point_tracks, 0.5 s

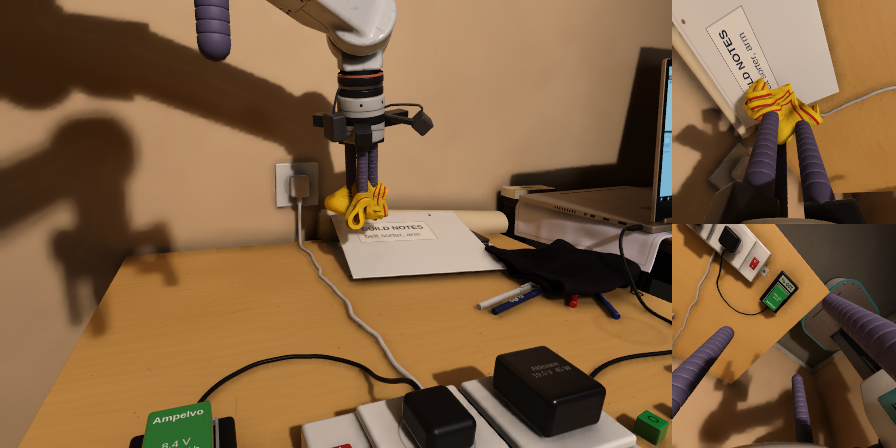R -108 -84 150, -2 96 27, 31 26 -92, 116. L 42 -47 615, 5 87 48, -2 49 -87, 22. Camera 242, 2 -96 -27
0: (-8.2, -425.3, 0.118)
1: (103.1, 39.6, 0.212)
2: (-43.3, -66.5, 0.088)
10: (360.1, 118.6, 0.557)
11: (361.9, 199.5, 0.597)
12: (360.7, 188.5, 0.634)

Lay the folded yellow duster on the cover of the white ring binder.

0: (-7.9, -424.8, 0.118)
1: (103.3, 39.8, 0.212)
2: (-42.5, -65.4, 0.088)
10: (386.0, 150.5, 0.584)
11: (386.8, 222.5, 0.635)
12: (385.5, 212.0, 0.663)
